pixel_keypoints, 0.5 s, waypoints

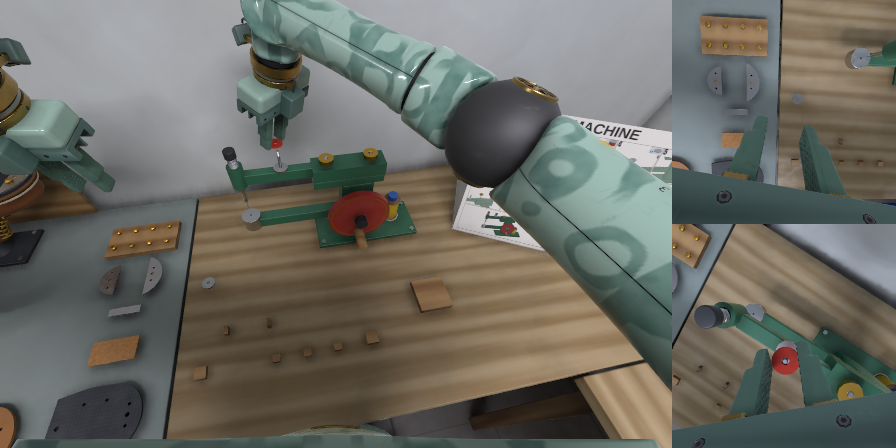R -113 -155 519, -22 48 85, 57 -64 51, 25. L -342 -58 403, 1 44 90, 100 0 -1, 31. Base. Head 0 52. Camera 603, 0 -61 -79

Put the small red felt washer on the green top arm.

R440287508435381520442373495 L165335500 B500500500
